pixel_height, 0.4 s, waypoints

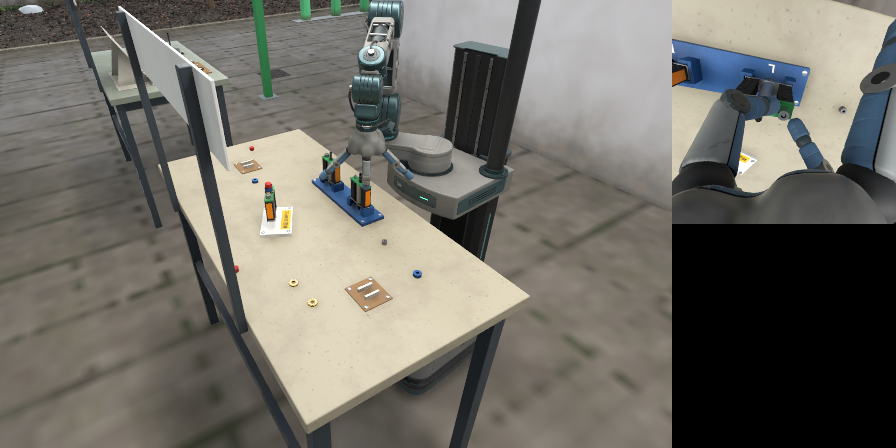R 71 607 1065, 0 100 0, -5 0 -100, 21, tips 0 -20 158, 123 0 139, 0 20 158, -123 0 139. Base. Camera 732, -1 58 81, 100 2 0

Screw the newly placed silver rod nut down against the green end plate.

R365180125500501500490t500505500i501500499m500495500r500500499
